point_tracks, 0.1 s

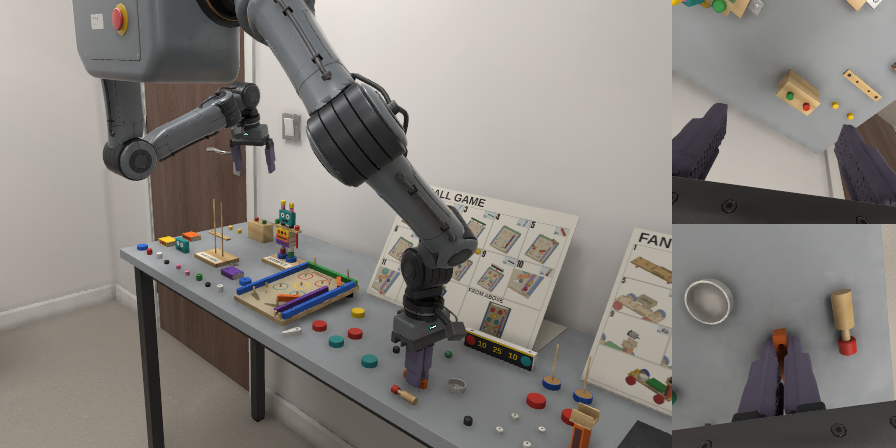R 144 270 946, -3 96 29, -79 16 -60, 9. L -234 -166 1544, 7 88 47, -94 -9 32, 94. Base. Camera 536, 3 -96 -28
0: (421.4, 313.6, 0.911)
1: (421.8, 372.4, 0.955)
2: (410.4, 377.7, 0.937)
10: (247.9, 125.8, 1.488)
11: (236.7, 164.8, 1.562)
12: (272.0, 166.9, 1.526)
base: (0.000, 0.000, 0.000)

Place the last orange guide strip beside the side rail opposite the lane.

0: (421.6, 309.4, 0.909)
1: (420.4, 369.3, 0.950)
2: (412.5, 372.9, 0.938)
